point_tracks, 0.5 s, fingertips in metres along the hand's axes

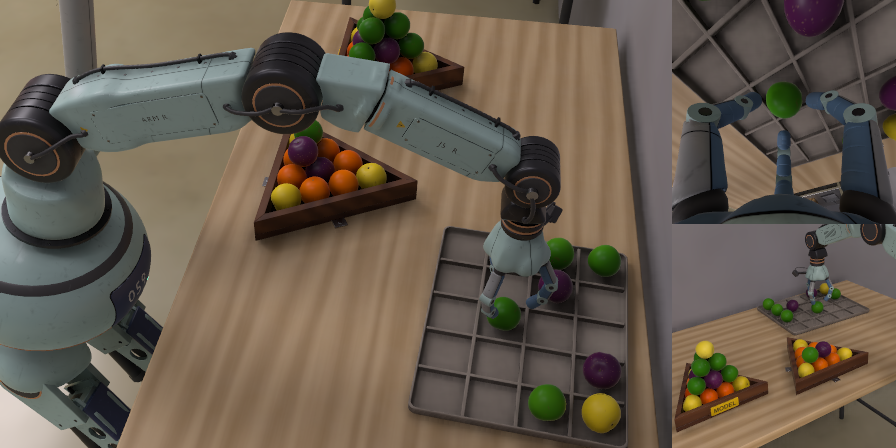R 263 111 1374, 0 72 70, 29 67 -68, 57, tips 0 -37 146, 32 18 146, -32 18 146. Base. Camera 1113, 0 -71 -70
0: (517.7, 240.1, 1.291)
1: (496.1, 277.2, 1.401)
2: (517.3, 313.8, 1.348)
3 thumb: (0.000, -0.037, 0.146)
4 index: (0.032, 0.018, 0.146)
5 middle: (-0.032, 0.018, 0.146)
base: (0.000, 0.000, 0.000)

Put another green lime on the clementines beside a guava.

0: (514.2, 255.0, 1.312)
1: (494.3, 292.1, 1.420)
2: (512.6, 325.0, 1.372)
3 thumb: (0.000, -0.033, 0.146)
4 index: (0.028, 0.016, 0.146)
5 middle: (-0.028, 0.016, 0.146)
